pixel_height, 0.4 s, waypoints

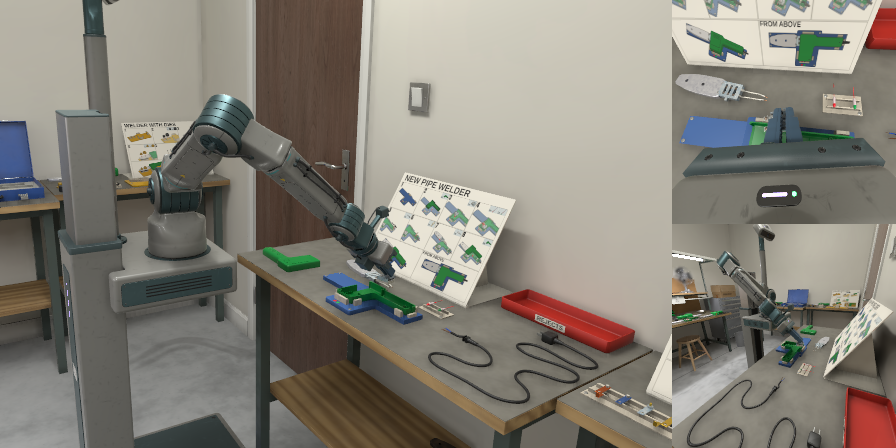R 149 491 1368, 51 69 52, 71 0 -70, 5. Base. Camera 575, 1 26 96, 100 -4 0

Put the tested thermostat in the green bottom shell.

R360275076500524500495 B500500500
